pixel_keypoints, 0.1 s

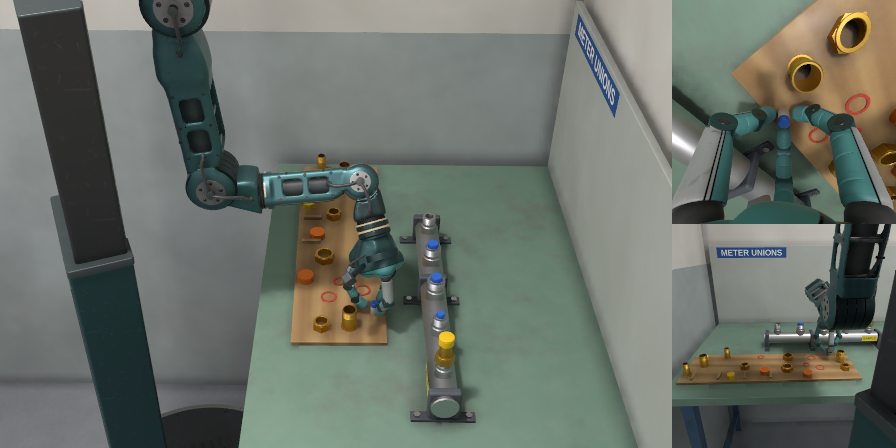R 74 149 1645, 0 80 60, -42 -54 73, 24, tips 0 -20 152, 18 10 153, -18 10 152. Base. Camera 1960, 0 -80 -60

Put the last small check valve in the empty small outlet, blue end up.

R539542500542623502533607498t500504500i495497500m504498500 B500500500
